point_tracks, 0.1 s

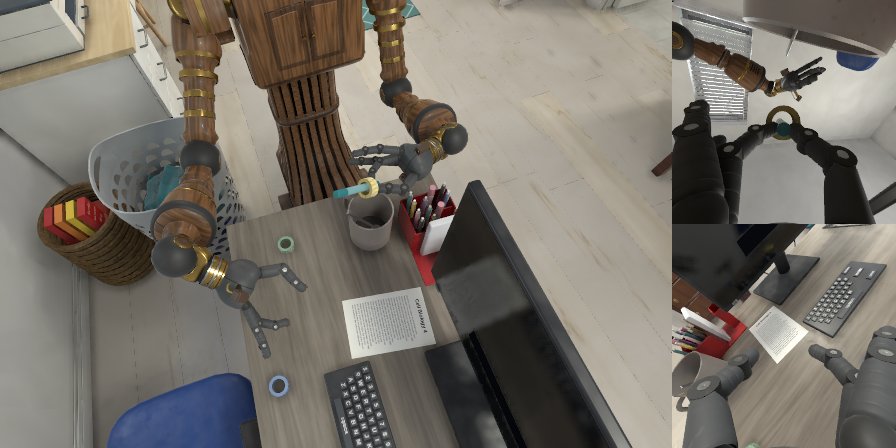R -90 158 750, 83 44 35, -44 90 -9, 57, tips 0 -38 145, 23 100 132, 0 37 146, -23 100 132. L 93 -91 845, -80 50 -32, 58 76 -28, 8, tips 0 13 144, 23 -87 141, 0 -13 146, -23 -78 145. Camera 928, -7 -47 -88
0: (233.4, 279.7, 0.708)
1: (298.0, 285.2, 0.753)
2: (280.6, 320.9, 0.747)
3: (0.000, -0.038, 0.145)
4: (0.023, 0.100, 0.132)
5: (0.000, 0.037, 0.146)
6: (-0.023, 0.100, 0.132)
10: (416.4, 158.3, 0.884)
11: (380.8, 186.8, 0.841)
12: (373.0, 177.5, 0.849)
13: (0.000, 0.013, 0.144)
14: (0.023, -0.087, 0.141)
15: (0.000, -0.013, 0.146)
16: (-0.023, -0.078, 0.145)

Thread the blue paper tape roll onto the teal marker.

0: (233.7, 293.9, 0.715)
1: (295.2, 307.6, 0.763)
2: (272.4, 340.5, 0.754)
3: (0.000, -0.039, 0.145)
4: (0.023, 0.104, 0.128)
6: (-0.023, 0.104, 0.128)
10: (416.4, 158.3, 0.884)
11: (379.7, 185.4, 0.842)
12: (374.1, 178.8, 0.847)
13: (0.000, -0.007, 0.135)
14: (0.023, -0.088, 0.141)
15: (0.000, 0.024, 0.122)
16: (-0.023, -0.079, 0.145)
